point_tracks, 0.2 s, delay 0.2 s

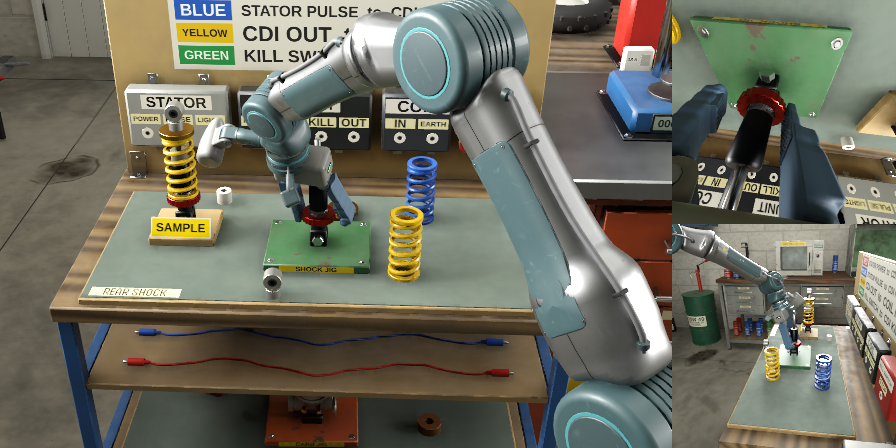R -54 -22 1370, 11 57 82, -96 -14 23, 66. Base. Camera 777, 0 -85 -52
0: (290.5, 163.5, 1.272)
1: (327.4, 213.3, 1.360)
2: (276.7, 206.0, 1.380)
base: (0.000, 0.000, 0.000)

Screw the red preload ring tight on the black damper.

0: (290.7, 163.1, 1.271)
1: (325.4, 211.9, 1.363)
2: (273.8, 206.1, 1.377)
